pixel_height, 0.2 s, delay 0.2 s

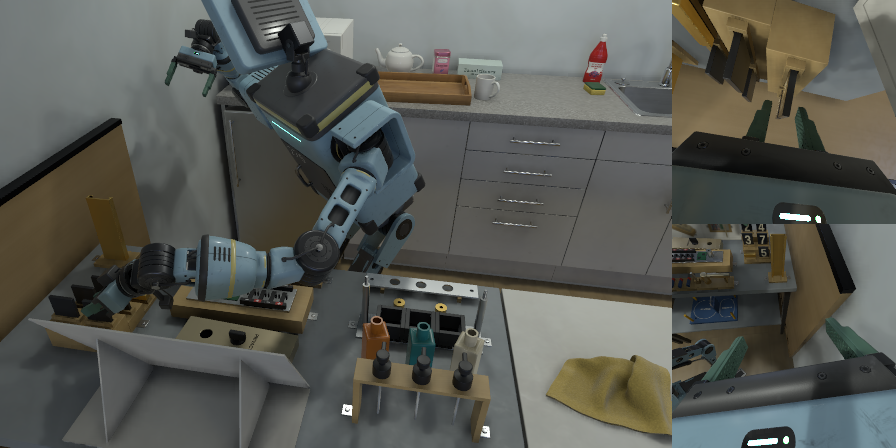R -465 472 1507, -27 64 -71, -96 -24 15, 110. L -503 700 764, -80 59 14, -18 0 -98, 34. Base. Camera 816, 0 55 84, 100 -1 0

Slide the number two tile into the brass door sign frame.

R186086344 L094302116500500499466 B500500500
